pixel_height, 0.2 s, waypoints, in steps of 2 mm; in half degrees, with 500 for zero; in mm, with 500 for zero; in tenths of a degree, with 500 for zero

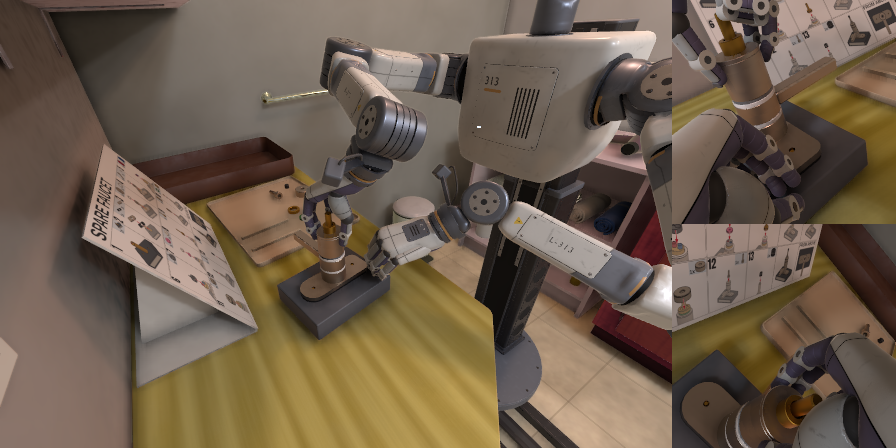R -30 312 453, -1 100 -1, -80 0 60, 39, tips 13 20 124, 24 73 125, 5 74 125, -10 43 56, -22 42 51. L 64 401 486, -34 89 30, 92 25 30, 5, tips 15 -37 124, 21 -57 125, 4 -57 126, -12 -57 122, -28 -59 109. Base. Camera 1314, -3 54 84, 100 6 0

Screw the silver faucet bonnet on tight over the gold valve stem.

R328234501502561499485t504531490i498485497m500485496r500500500l500500500 L378263451502500498501t500500501i500500500m500500500r498497501l500500500 B500500500
